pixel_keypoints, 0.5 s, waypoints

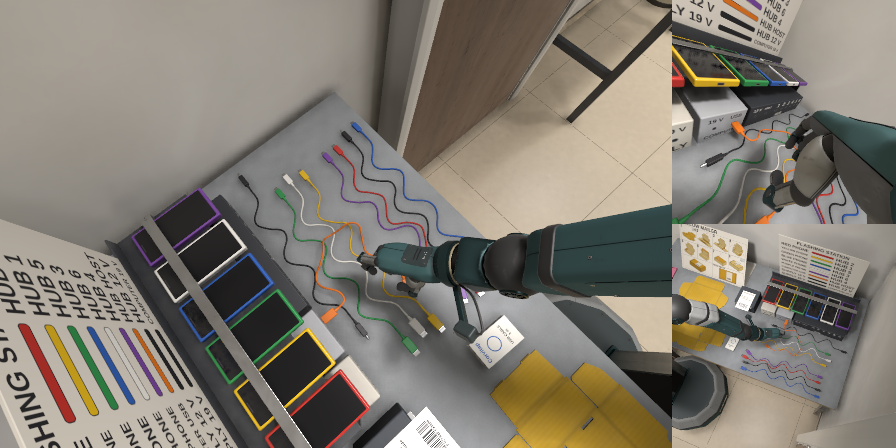R 87 98 619, -14 44 89, -87 -48 10, 24, tips 16 19 107, 16 73 108, 6 43 75. Base. Camera 719, -5 -31 -95

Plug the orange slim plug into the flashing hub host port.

R582555607581569605563564604t501504499i501492500m500500500 B500500500
